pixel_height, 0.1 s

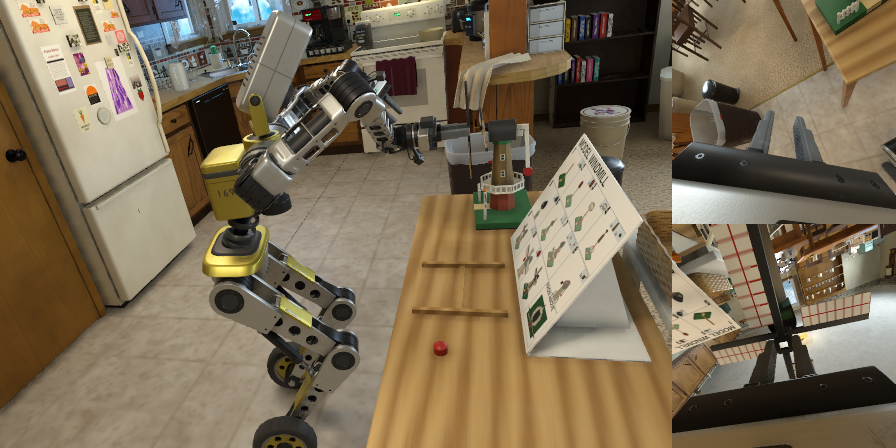R 286 376 1234, 98 -3 -21, 21 -13 97, 23. L 137 389 1552, 65 76 0, -63 53 -56, 28. Base. Camera 624, -7 43 90, 99 16 0

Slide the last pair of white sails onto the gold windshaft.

R467128248500499499489 L395114235500500500500 B500500500
